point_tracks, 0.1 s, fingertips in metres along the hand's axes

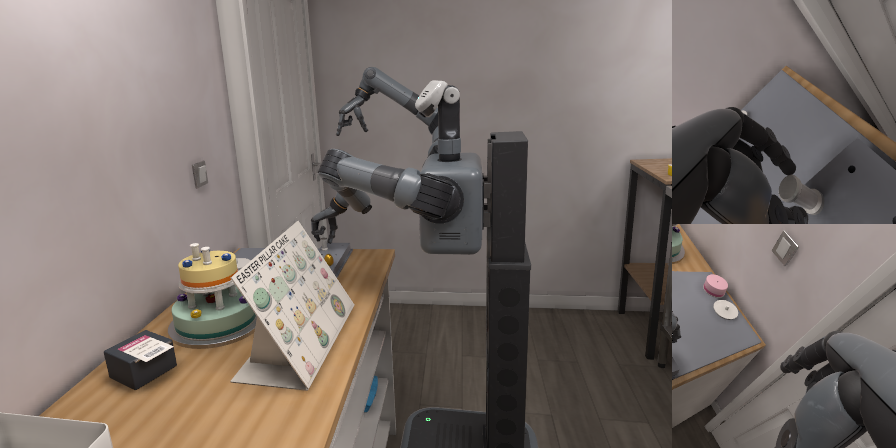R 61 -376 2061, 8 95 29, -98 13 -15, 71, tips 17 -13 122, 29 104 124, 6 43 75, -13 40 66. L -47 55 1892, -2 97 26, 95 10 -30, 17, tips 17 -23 124, 26 -70 125, 6 -44 75, -13 -40 66. Base. Camera 671, -8 -95 -29
0: (347.8, 99.2, 2.027)
1: (361.1, 128.5, 2.068)
2: (339.2, 130.9, 2.054)
3 thumb: (0.017, -0.013, 0.122)
4 index: (0.029, 0.104, 0.124)
5 middle: (0.006, 0.043, 0.075)
6 ring: (-0.013, 0.040, 0.066)
10: (322.9, 206.3, 1.861)
11: (327.2, 238.4, 1.887)
12: (317.7, 237.3, 1.898)
13 thumb: (0.017, -0.023, 0.124)
14 index: (0.026, -0.070, 0.125)
15 middle: (0.006, -0.044, 0.075)
16 ring: (-0.013, -0.040, 0.066)
base: (0.000, 0.000, 0.000)

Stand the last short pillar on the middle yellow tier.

0: (347.9, 99.1, 2.026)
1: (361.0, 128.5, 2.067)
2: (339.2, 130.8, 2.054)
3 thumb: (0.016, -0.013, 0.122)
4 index: (0.029, 0.105, 0.124)
10: (323.0, 207.9, 1.863)
11: (325.3, 239.7, 1.891)
12: (319.8, 239.1, 1.898)
13 thumb: (0.017, -0.034, 0.124)
14 index: (0.025, -0.059, 0.125)
16 ring: (-0.013, -0.040, 0.067)
